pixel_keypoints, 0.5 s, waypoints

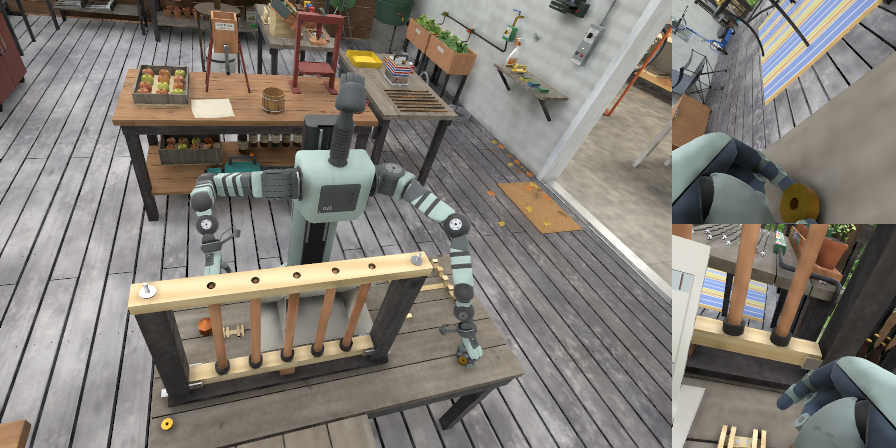R -352 193 1178, 36 73 58, -16 66 -73, 28, tips 13 11 105, 13 67 105, 5 36 62, -8 34 55. L 454 487 1289, -15 72 68, -57 -62 54, 14, tips 12 -21 104, 13 -57 105, 5 -37 55, -8 -34 50. Base. Camera 1814, 15 -72 -68

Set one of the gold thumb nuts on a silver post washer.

R371549500t500501500i500499500m500500500r500500500 L646659455628682457632688462t502486497i502513496m500500498r500499498 B500500500
